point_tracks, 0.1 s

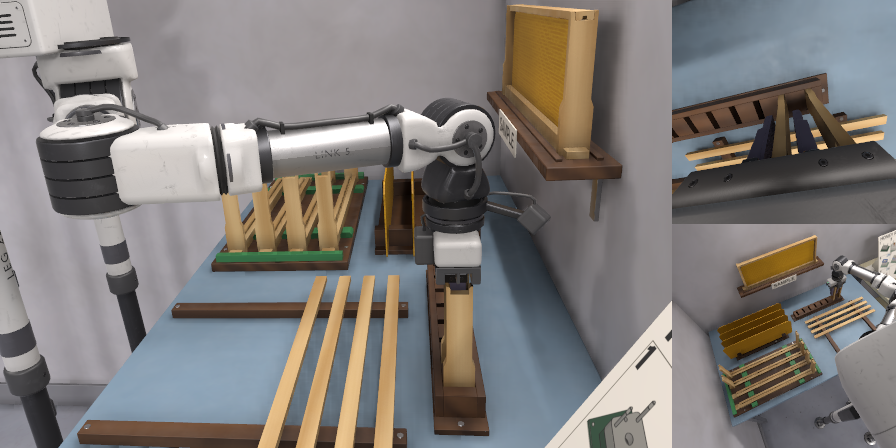R 141 112 673, 8 93 36, -13 37 -92, 25. Base. Camera 458, -7 -93 -36
0: (453.8, 223.2, 0.629)
1: (452.6, 307.3, 0.694)
2: (455.2, 327.2, 0.652)
base: (0.000, 0.000, 0.000)

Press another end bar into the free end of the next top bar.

0: (453.5, 224.3, 0.630)
1: (453.1, 313.4, 0.683)
2: (454.2, 322.4, 0.664)
